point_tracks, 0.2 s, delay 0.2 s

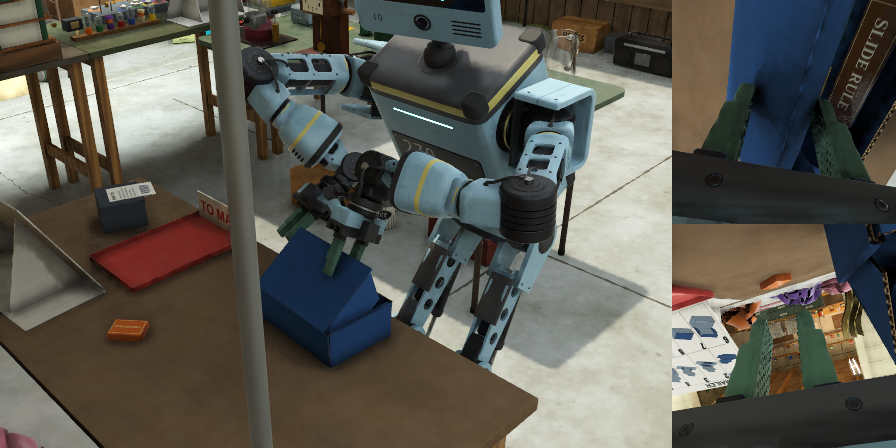R -106 19 1718, -69 67 -27, 60 31 -73, 20. L 5 91 1541, -37 92 11, 67 18 72, 44. Base. Camera 956, -2 -88 -48
0: (324.5, 195.1, 1.751)
1: (281.2, 228.9, 1.733)
2: (291.5, 234.8, 1.703)
10: (360.5, 212.6, 1.528)
11: (348.4, 271.9, 1.564)
12: (326.5, 267.4, 1.518)
base: (0.000, 0.000, 0.000)

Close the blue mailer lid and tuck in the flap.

0: (289.5, 170.7, 1.722)
1: (260.8, 217.6, 1.741)
2: (269.0, 222.7, 1.709)
10: (370.3, 223.4, 1.556)
11: (358.2, 281.9, 1.594)
12: (333.7, 275.8, 1.540)
